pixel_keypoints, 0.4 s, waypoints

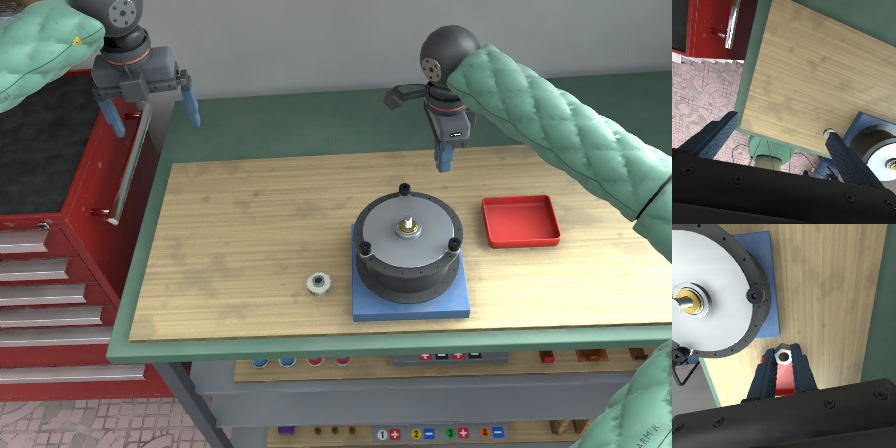R 184 -111 1033, 8 64 77, -14 -75 64, 18. L -283 -160 946, 8 63 77, 99 -13 0, 110. Camera 930, -8 -63 -77

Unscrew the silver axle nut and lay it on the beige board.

R626331599620409599623398584 L295252499362340499281356499
